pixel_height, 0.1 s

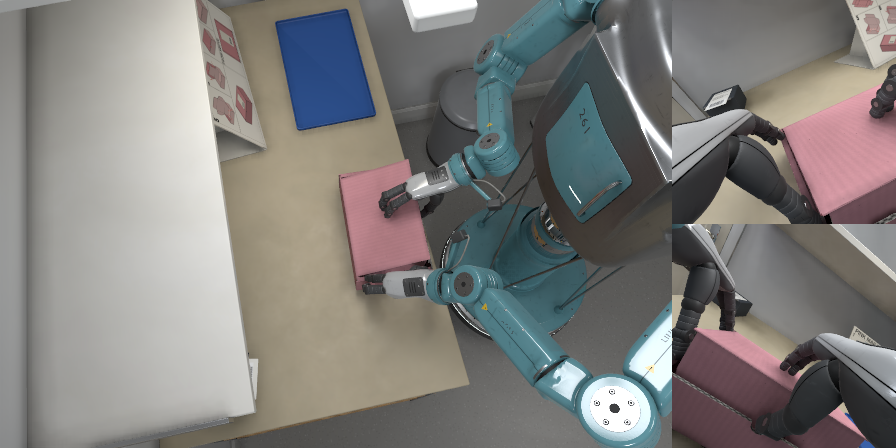R 124 1033 416, -33 92 -20, -93 -35 -8, 69, tips 15 6 124, 21 88 126, 4 92 125. L 98 1051 282, -7 93 37, 98 0 19, 96, tips 15 14 122, 21 -103 125, 4 -106 126. Base. Camera 1135, -2 94 35, 100 2 0

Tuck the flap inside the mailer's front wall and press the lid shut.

R415213100510498483492t500505501i500499500m500496501 L395276077500500499492t498493502i499512502 B500500500
